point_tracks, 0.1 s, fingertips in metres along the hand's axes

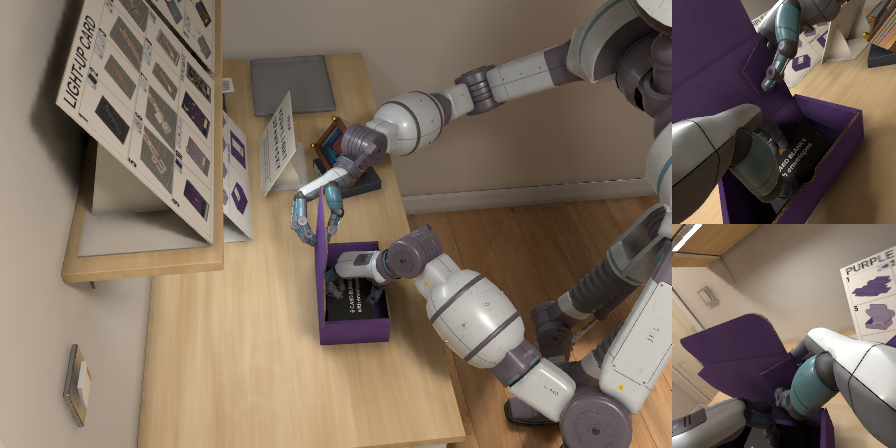R -39 32 1543, 3 98 -18, -99 2 -11, 4, tips 23 44 149, 30 68 151, 6 68 151. L 43 155 1562, -4 65 75, 94 28 -19, 52, tips 22 -22 153, 30 -94 155, 6 -95 154. Base. Camera 2063, 1 -71 -71
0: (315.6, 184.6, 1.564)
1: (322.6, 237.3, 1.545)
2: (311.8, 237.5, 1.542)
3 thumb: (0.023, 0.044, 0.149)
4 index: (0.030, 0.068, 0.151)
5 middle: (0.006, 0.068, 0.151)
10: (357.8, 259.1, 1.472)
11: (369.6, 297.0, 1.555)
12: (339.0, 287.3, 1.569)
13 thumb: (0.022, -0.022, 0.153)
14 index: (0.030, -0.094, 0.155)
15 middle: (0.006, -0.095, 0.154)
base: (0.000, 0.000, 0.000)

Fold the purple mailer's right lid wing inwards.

0: (314.9, 184.6, 1.566)
1: (321.0, 237.3, 1.545)
2: (312.0, 237.4, 1.543)
3 thumb: (0.024, 0.056, 0.146)
4 index: (0.029, 0.053, 0.146)
5 middle: (0.006, 0.061, 0.150)
10: (358.4, 263.8, 1.481)
11: (370.2, 301.4, 1.565)
12: (338.3, 291.0, 1.579)
13 thumb: (0.022, -0.019, 0.154)
15 middle: (0.006, -0.096, 0.155)
